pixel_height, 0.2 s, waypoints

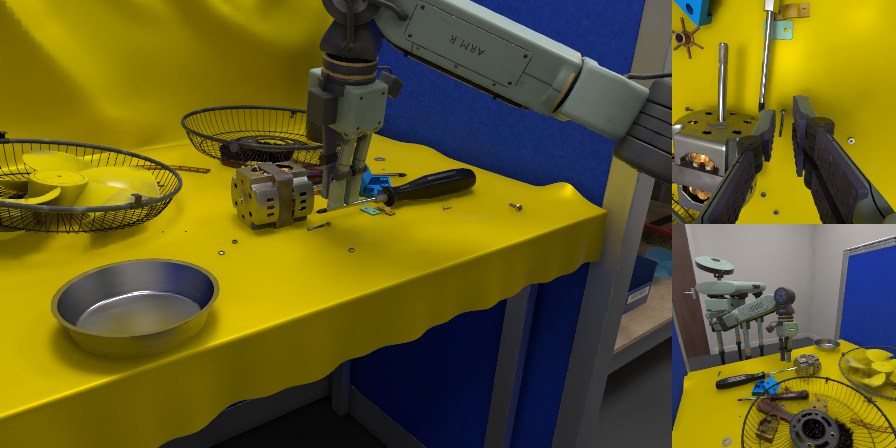R 10 252 742, -6 98 17, 65 16 -74, 15. Camera 307, 1 38 93, 100 -3 0

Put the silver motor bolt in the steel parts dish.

R334195045491515503500
